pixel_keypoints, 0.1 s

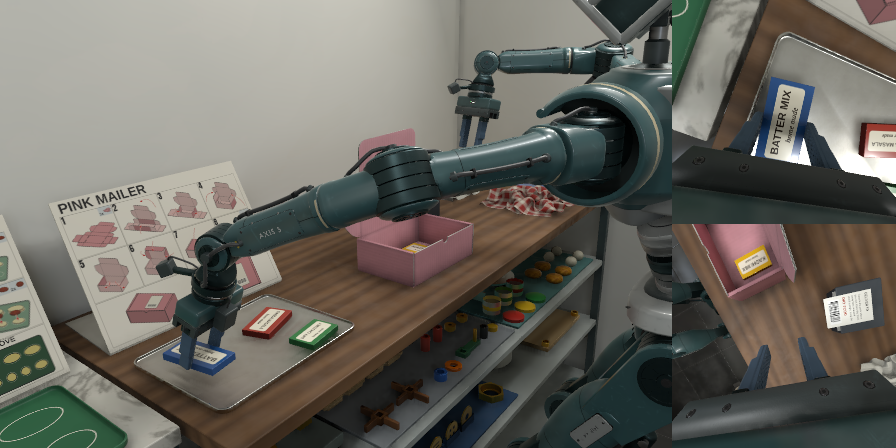R 355 -210 1578, -16 97 17, -59 -23 78, 39. L -226 212 997, -25 85 46, 51 -29 81, 57. Base. Camera 1340, -4 -95 -32

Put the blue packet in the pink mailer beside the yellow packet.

R641311500 L392571515393643510366669519 B500500500
